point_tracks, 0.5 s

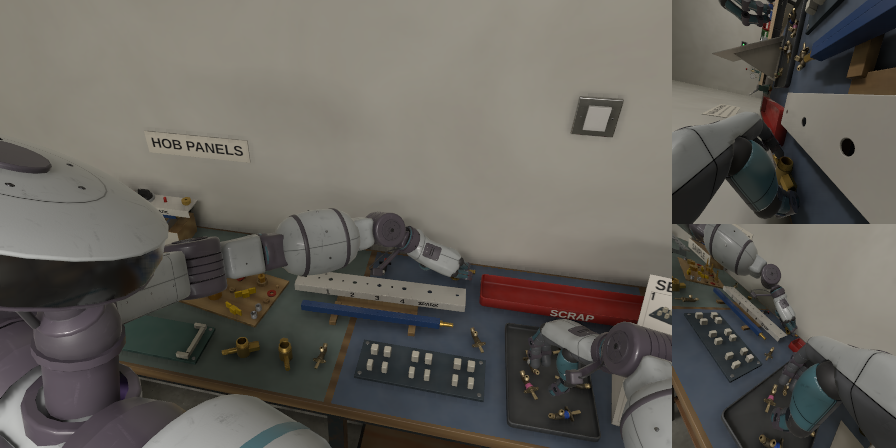R 402 285 1033, -5 75 66, -19 -66 73, 39, tips 21 28 153, 30 88 154, 6 88 155. L 298 121 1398, 44 29 85, -83 -22 51, 38, tips 21 -18 153, 21 -98 154, 8 -54 92. Base. Camera 954, -3 -81 -59
0: (567.3, 334.0, 0.954)
1: (553.9, 386.3, 1.011)
2: (539.3, 359.5, 1.055)
3: (0.021, 0.028, 0.153)
4: (0.030, 0.088, 0.154)
5: (0.006, 0.088, 0.155)
10: (437.6, 259.2, 1.296)
11: (440.2, 267.0, 1.412)
12: (461.4, 273.0, 1.383)
13: (0.021, -0.018, 0.153)
14: (0.021, -0.098, 0.154)
15: (0.008, -0.054, 0.092)
base: (0.000, 0.000, 0.000)

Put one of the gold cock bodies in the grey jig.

0: (567.5, 334.0, 0.954)
1: (554.1, 386.3, 1.011)
2: (539.4, 359.3, 1.055)
3: (0.022, 0.028, 0.153)
10: (440.2, 260.7, 1.295)
11: (440.1, 266.9, 1.414)
12: (461.8, 274.1, 1.386)
13: (0.022, -0.017, 0.153)
14: (0.021, -0.099, 0.154)
